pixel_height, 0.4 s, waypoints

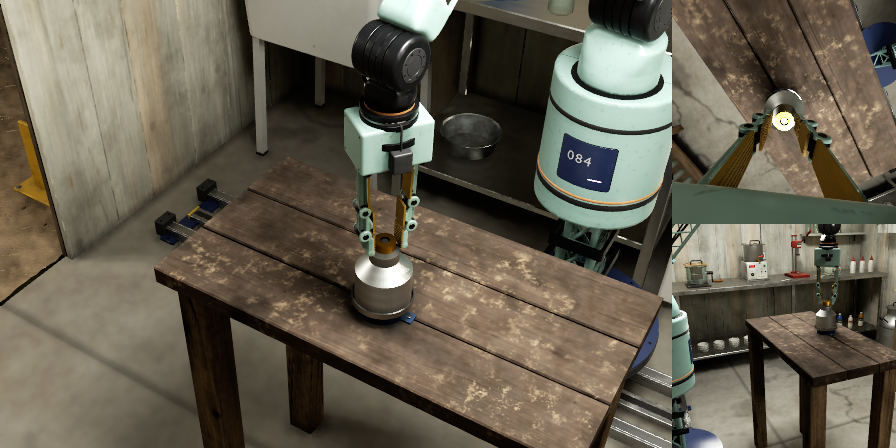R 78 954 1122, 1 100 0, 94 -1 33, 45. Camera 1124, 0 64 77, 100 0 0

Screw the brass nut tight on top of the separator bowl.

R384234171500425500500
